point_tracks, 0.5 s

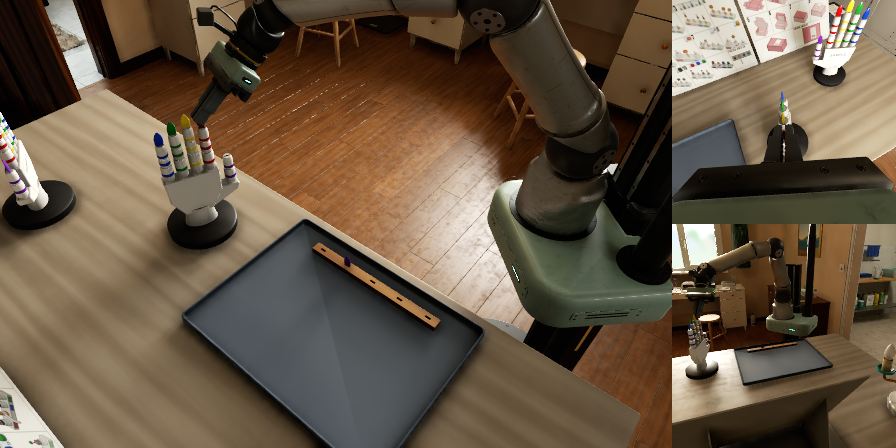R -237 -190 876, -63 73 27, -47 -63 62, 3. Base. Camera 743, 1 -70 -71
0: (238.9, 58.2, 0.844)
1: (201.0, 117.7, 0.869)
2: (197.0, 111.0, 0.883)
base: (0.000, 0.000, 0.000)

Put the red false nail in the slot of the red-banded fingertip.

0: (239.1, 63.1, 0.850)
1: (201.4, 121.7, 0.876)
2: (197.9, 115.9, 0.889)
